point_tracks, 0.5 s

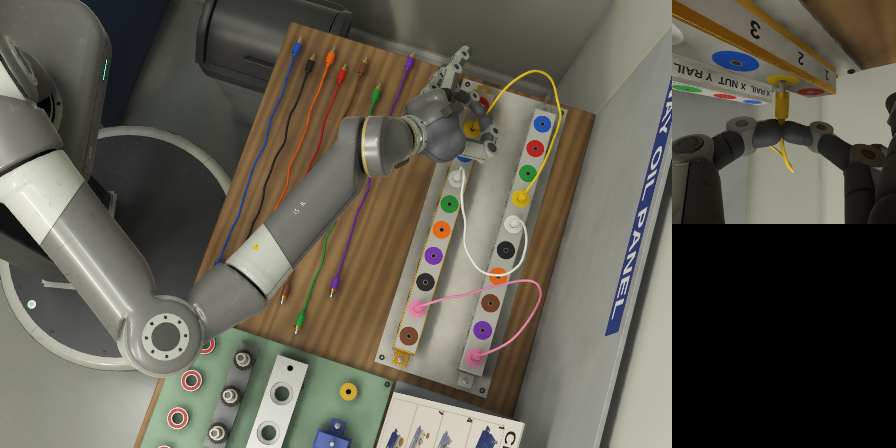R 247 -181 1417, 73 -25 63, -46 -86 19, 0, tips 0 -14 158, 30 106 171, 0 7 160, -30 106 171. Base. Camera 1408, 0 -23 -97
0: (436.7, 126.5, 1.341)
1: (487.4, 118.6, 1.415)
2: (481.3, 108.5, 1.419)
3: (0.000, -0.014, 0.158)
4: (0.030, 0.106, 0.171)
5: (0.000, 0.007, 0.160)
6: (-0.030, 0.106, 0.171)
base: (0.000, 0.000, 0.000)

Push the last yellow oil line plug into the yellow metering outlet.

0: (432.0, 129.9, 1.344)
1: (482.8, 121.9, 1.418)
2: (476.8, 111.7, 1.422)
3: (0.000, -0.009, 0.155)
4: (0.030, 0.108, 0.170)
5: (0.000, 0.002, 0.158)
6: (-0.030, 0.108, 0.170)
